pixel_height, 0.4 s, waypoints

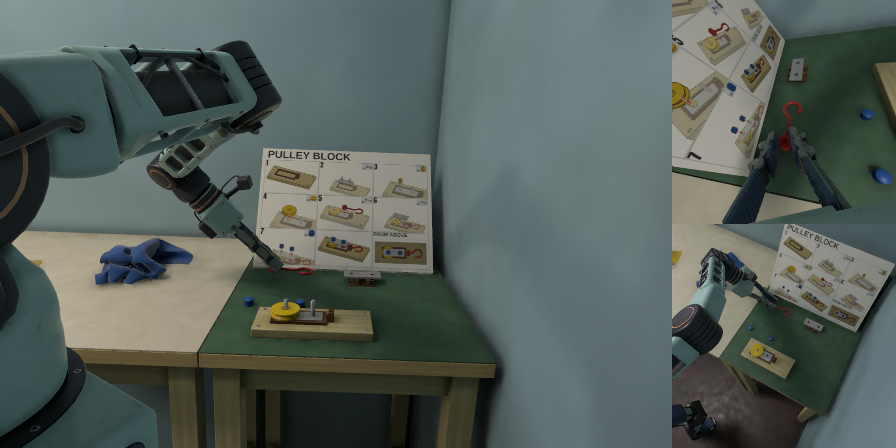R -127 318 897, 65 72 24, 33 1 -94, 20. Base. Camera 364, 1 25 97, 100 -4 0

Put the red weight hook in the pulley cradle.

R279244095499501500493 B501500500
